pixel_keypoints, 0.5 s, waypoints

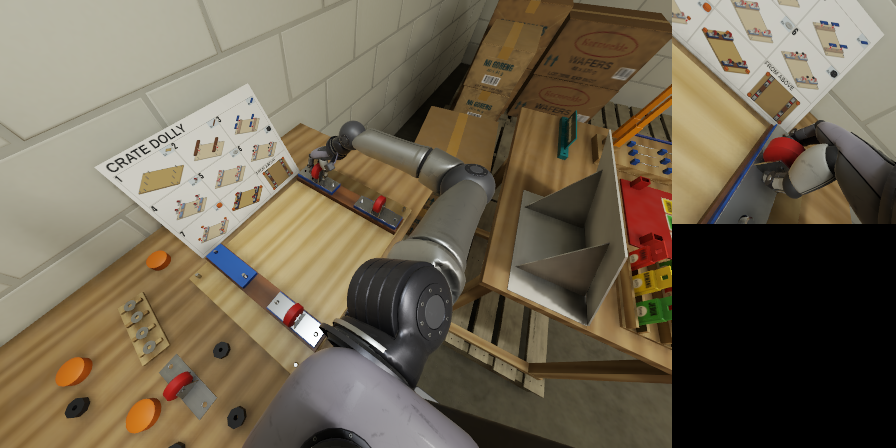R -57 -160 735, -9 61 79, -78 -54 33, 23, tips 13 20 104, 20 55 106, 5 56 106, -8 36 47. Base. Head -54 57. Camera 594, 0 -54 -84

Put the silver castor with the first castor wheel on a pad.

R483376501487431499475419503t500496500i500504500m500504500 B500500500 E501500
